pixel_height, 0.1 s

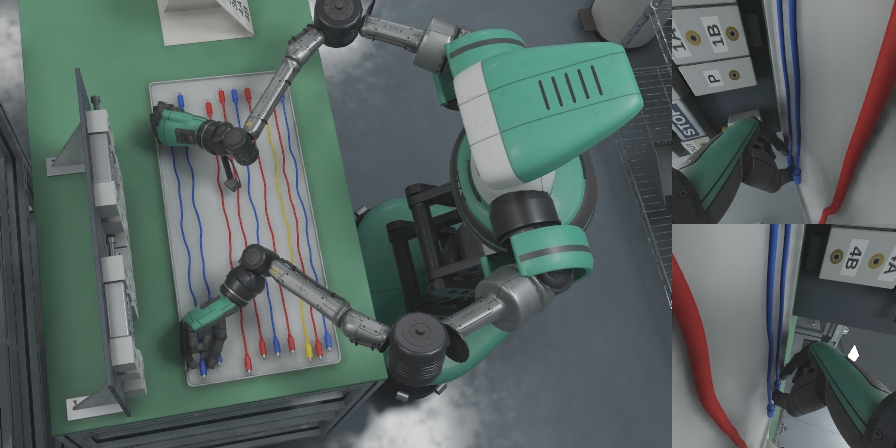R -137 1574 833, -27 53 81, -96 -4 -29, 8, tips 15 30 125, 15 63 125, 6 44 74, -10 40 66, -21 39 59. L -40 1574 325, 3 53 -85, 100 4 6, 8, tips 14 -30 125, 16 -63 126, 6 -44 74, -10 -40 66, -21 -39 60. Base. Camera 1592, 12 93 36, 99 -13 0

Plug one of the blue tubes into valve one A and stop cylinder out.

R167114013500500500501t500500500i500501500m500500501r500500500l500500500 L201361012500500500501t501500500i500500500m500500499l500500500 B500500500
